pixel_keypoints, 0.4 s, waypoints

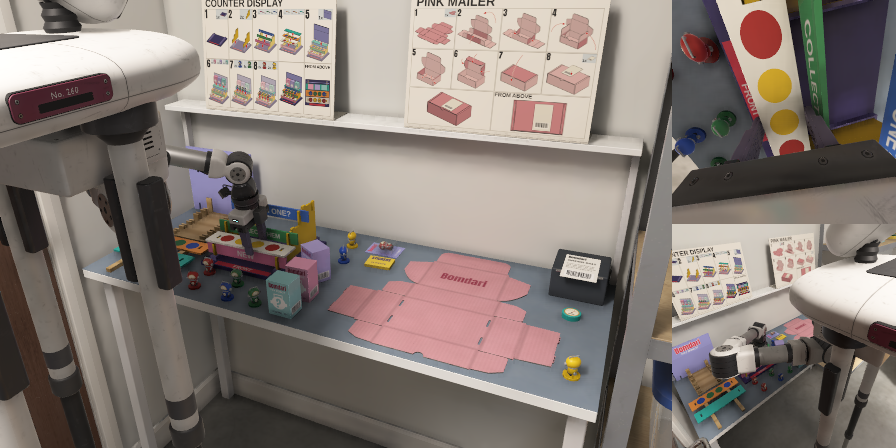R -210 52 1510, 11 84 53, 44 -52 73, 55. Base. Camera 737, -4 -91 -41

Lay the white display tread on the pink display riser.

R411473501411544498428517503 B500500500
